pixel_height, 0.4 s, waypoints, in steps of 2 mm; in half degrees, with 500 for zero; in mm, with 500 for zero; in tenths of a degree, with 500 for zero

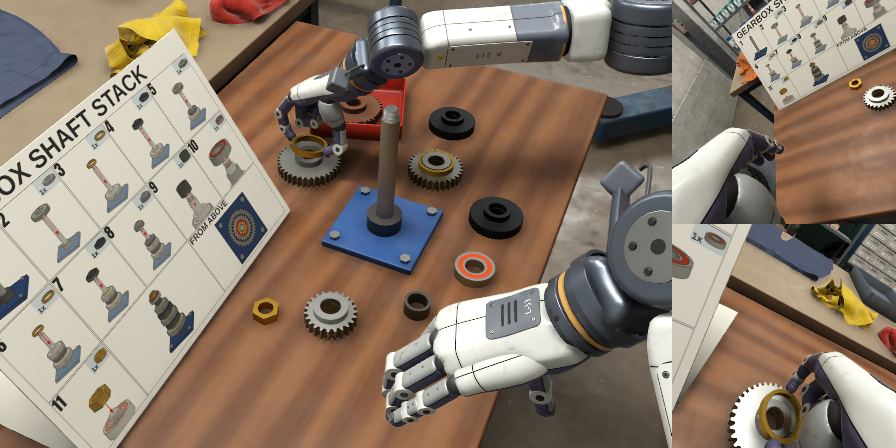R -38 659 869, -11 99 -10, -83 -3 56, 34, tips 15 14 114, 16 81 115, 6 45 63, -10 43 56, -22 42 51. L 112 507 335, 0 100 0, 99 0 -16, 96, tips 15 12 123, 21 -106 124, 4 -106 125, -13 -107 122, -28 -104 102. Base. Camera 1435, 0 69 73, 100 0 0

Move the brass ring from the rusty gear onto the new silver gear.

R309141392480523516498t500501500i501498501m500500500r500500500l501499500 L471393464
